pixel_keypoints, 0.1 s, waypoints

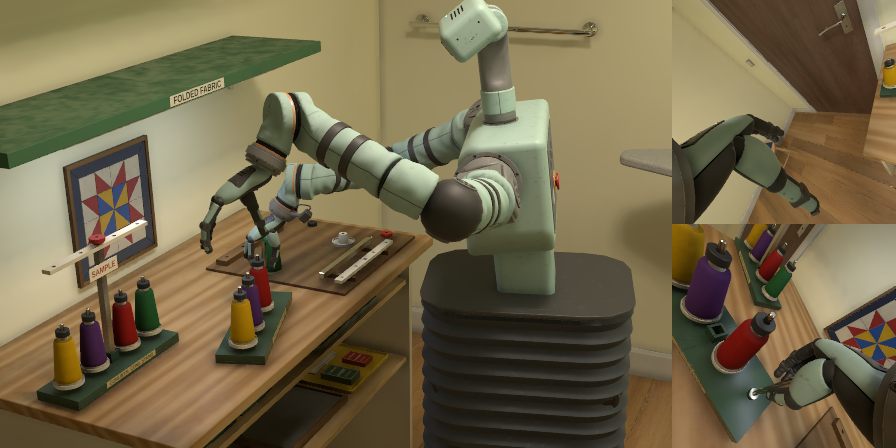R -155 89 2225, 9 93 35, -99 12 -8, 15, tips 13 25 105, 18 53 105, 3 53 105. L -155 21 1566, 3 94 34, 84 -21 50, 81, tips 13 10 103, 18 -89 104, 3 -90 105. Base. Camera 948, -3 -94 -34

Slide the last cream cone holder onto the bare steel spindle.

R419444490436520491416523490t500500500i500500500m500500500 L394407500428507500370529500 B500500500
